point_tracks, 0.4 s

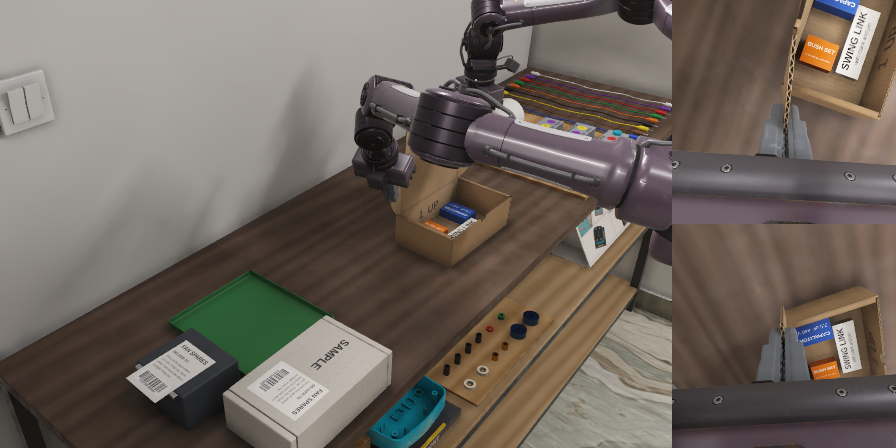R 313 -207 1543, 1 84 54, 54 45 -71, 2. L 112 -60 1370, 22 53 82, 88 25 -40, 2. Base. Camera 823, -1 -85 -53
0: (478.4, 81.4, 1.478)
1: (469.6, 130.2, 1.550)
2: (476.2, 133.6, 1.535)
10: (380.9, 156.9, 1.272)
11: (395.6, 194.7, 1.366)
12: (385.5, 192.1, 1.375)
base: (0.000, 0.000, 0.000)

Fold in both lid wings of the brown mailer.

0: (482.8, 84.5, 1.460)
1: (476.2, 133.9, 1.532)
2: (478.0, 137.7, 1.515)
10: (413.6, 160.2, 1.261)
11: (410.9, 194.6, 1.365)
12: (401.1, 194.9, 1.364)
